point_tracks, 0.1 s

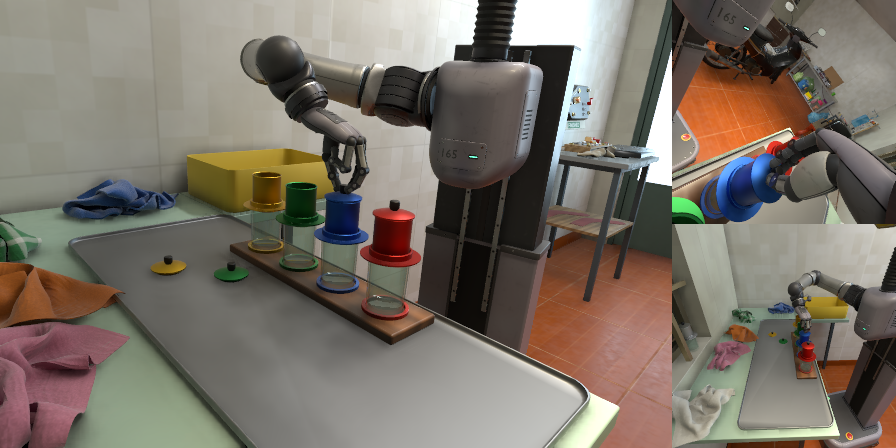R 12 -59 671, 1 96 27, 89 12 -44, 6, tips 13 30 104, 20 46 105, 5 50 105, -8 36 47. Base. Camera 327, 6 -95 -30
0: (342.8, 100.0, 0.638)
1: (335.3, 182.9, 0.677)
2: (350.9, 184.3, 0.665)
3: (0.013, 0.030, 0.104)
4: (0.020, 0.046, 0.105)
5: (0.005, 0.050, 0.105)
6: (-0.008, 0.036, 0.047)
base: (0.000, 0.000, 0.000)

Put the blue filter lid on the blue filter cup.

0: (342.4, 100.4, 0.638)
1: (334.4, 183.3, 0.677)
2: (351.1, 184.8, 0.665)
3: (0.013, 0.028, 0.104)
4: (0.020, 0.048, 0.105)
5: (0.006, 0.052, 0.105)
6: (-0.008, 0.035, 0.048)
